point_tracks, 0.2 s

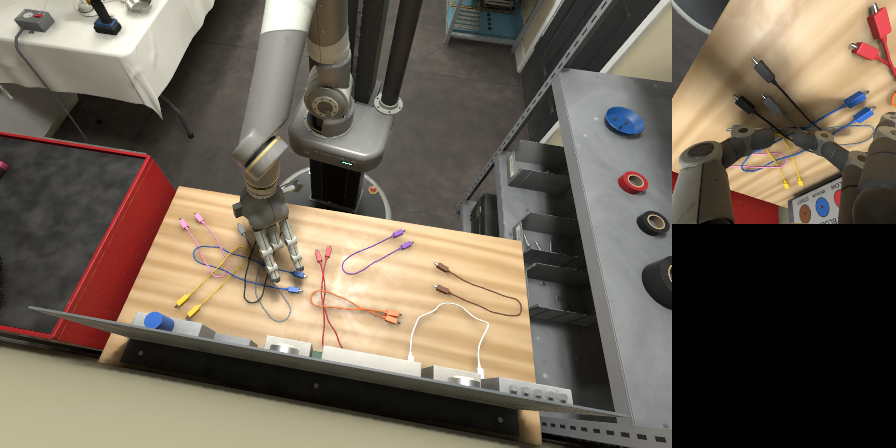R -181 30 832, -15 59 79, 55 71 -43, 21, tips 0 -23 158, 30 123 159, 0 21 160, -30 120 161. Base. Camera 1666, 3 -46 -89
0: (261.6, 204.6, 0.736)
1: (259.2, 229.2, 0.840)
2: (266.7, 241.0, 0.823)
3: (0.000, -0.023, 0.158)
4: (0.030, 0.123, 0.159)
5: (0.000, 0.021, 0.160)
6: (-0.030, 0.120, 0.161)
base: (0.000, 0.000, 0.000)

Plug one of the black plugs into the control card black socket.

0: (263.9, 207.7, 0.729)
1: (261.3, 229.6, 0.836)
2: (264.8, 243.2, 0.816)
4: (0.030, 0.125, 0.156)
5: (0.000, 0.020, 0.160)
6: (-0.030, 0.123, 0.158)
